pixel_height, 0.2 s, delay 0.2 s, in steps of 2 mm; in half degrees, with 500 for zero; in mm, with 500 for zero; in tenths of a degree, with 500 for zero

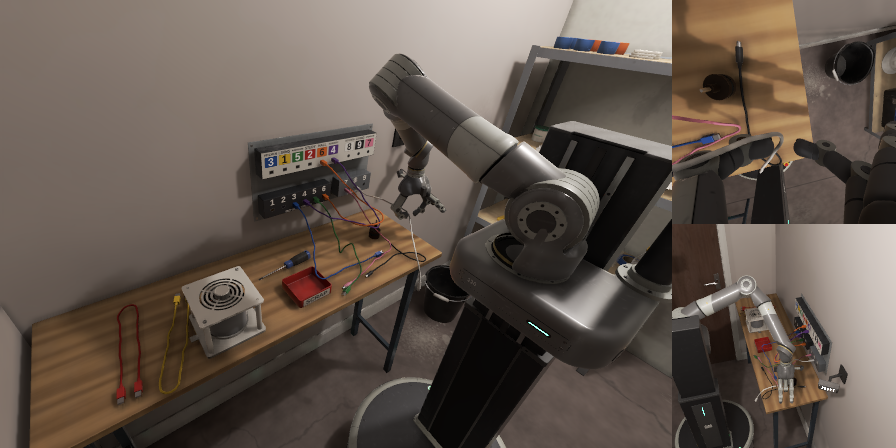R 329 627 1042, 10 99 4, 92 -11 37, 23, tips 0 -24 158, 30 125 157, 0 22 160, -30 125 157. Base. Camera 1562, 4 55 84, 100 -7 0

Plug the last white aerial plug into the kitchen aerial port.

R407217459500499501522t500484501i500500499m500514502r500500500 B500500500
